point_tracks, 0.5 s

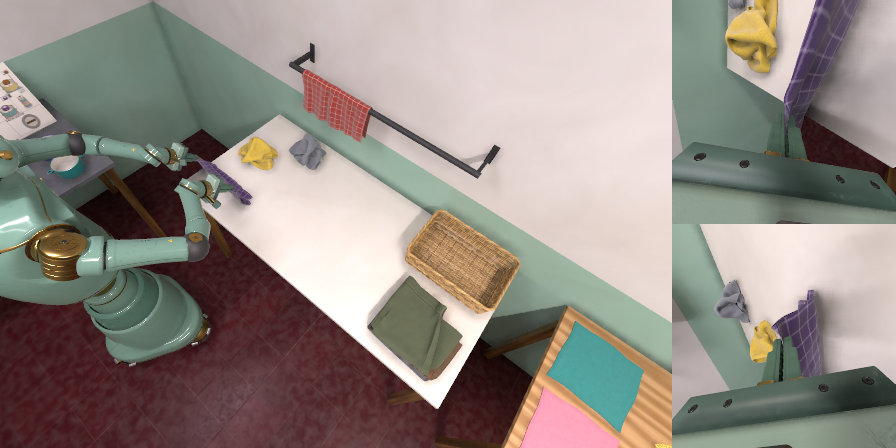R -458 -155 1411, 44 -14 89, -47 81 36, 2. L -642 -301 1502, 43 -13 89, -48 81 35, 2. Base. Camera 1288, 6 -51 -86
0: (206.0, 188.1, 1.304)
1: (229.0, 184.6, 1.407)
2: (227.2, 189.0, 1.414)
10: (171.1, 155.5, 1.395)
11: (193.3, 159.1, 1.506)
12: (194.9, 154.8, 1.498)
base: (0.000, 0.000, 0.000)

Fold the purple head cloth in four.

0: (200.0, 197.9, 1.311)
1: (223.2, 194.0, 1.414)
2: (221.6, 198.0, 1.421)
10: (165.5, 164.3, 1.399)
11: (188.1, 167.0, 1.510)
12: (189.6, 163.2, 1.503)
